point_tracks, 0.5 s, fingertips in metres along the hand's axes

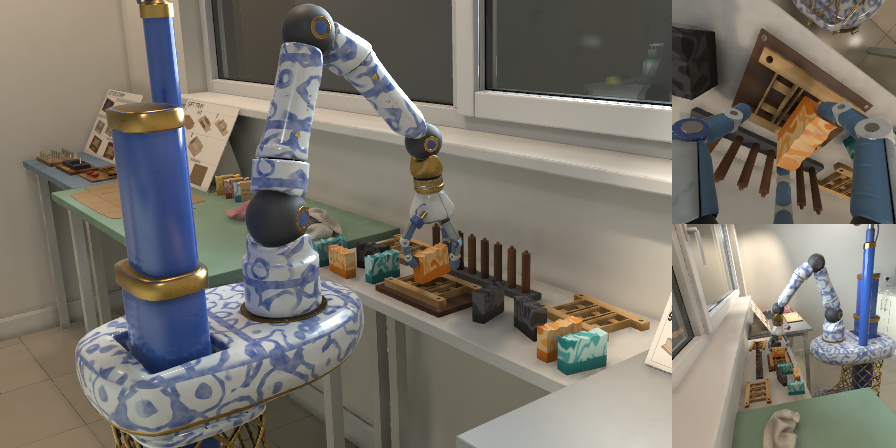R 213 69 1673, 16 93 34, -57 -20 80, 85, tips 0 -49 146, 45 25 147, -45 25 147. Base. Camera 627, -5 -96 -27
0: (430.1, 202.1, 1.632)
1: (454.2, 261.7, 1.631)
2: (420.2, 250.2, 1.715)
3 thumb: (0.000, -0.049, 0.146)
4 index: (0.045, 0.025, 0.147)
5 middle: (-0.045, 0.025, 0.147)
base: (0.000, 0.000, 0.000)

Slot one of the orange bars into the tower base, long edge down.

0: (432.3, 208.5, 1.635)
1: (451.7, 268.0, 1.639)
2: (422.2, 257.4, 1.710)
3 thumb: (0.000, -0.050, 0.146)
4 index: (0.029, 0.024, 0.145)
5 middle: (-0.030, 0.023, 0.144)
